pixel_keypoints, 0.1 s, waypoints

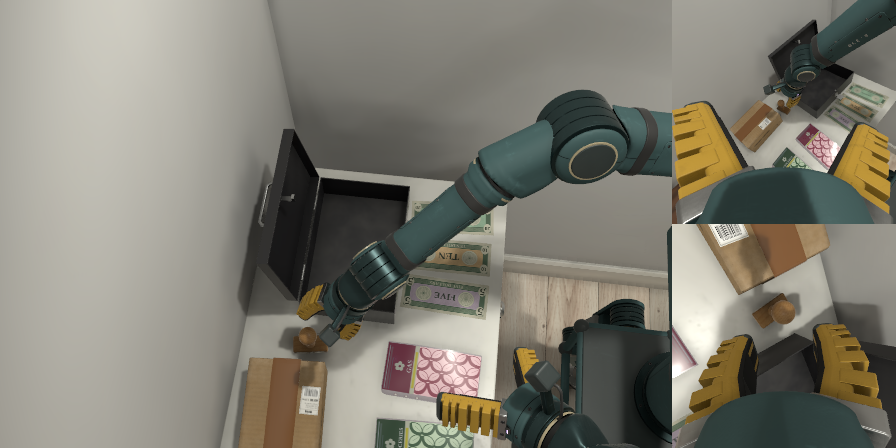R -17 157 1293, -41 46 79, -86 -47 -18, 49. L 170 185 931, -58 -39 71, 81 -34 48, 87. Camera 1365, -7 -42 -91

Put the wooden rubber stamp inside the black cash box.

R519598503504653502471627502 L719815500673699501607759499
